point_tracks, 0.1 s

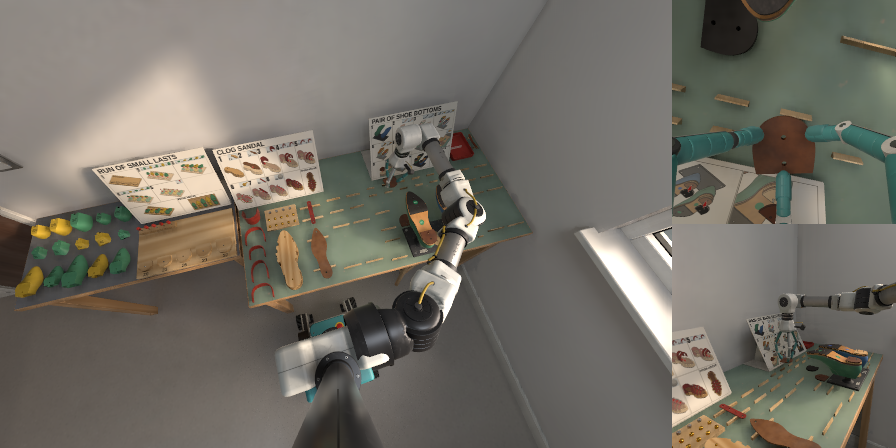R 265 -207 1194, 0 40 92, -100 -4 2, 46, tips 0 -29 199, 26 15 199, -26 14 199. Base. Camera 1879, 0 -40 -91
0: (396.2, 164.2, 1.084)
1: (397.5, 179.8, 1.194)
2: (383.7, 179.4, 1.195)
3: (0.000, -0.029, 0.199)
4: (0.026, 0.015, 0.199)
5: (-0.026, 0.014, 0.199)
base: (0.000, 0.000, 0.000)

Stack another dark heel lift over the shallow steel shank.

0: (400.8, 155.6, 1.025)
1: (400.1, 172.9, 1.135)
2: (388.9, 172.5, 1.136)
3: (0.000, -0.023, 0.198)
4: (0.018, 0.010, 0.197)
5: (-0.018, 0.010, 0.197)
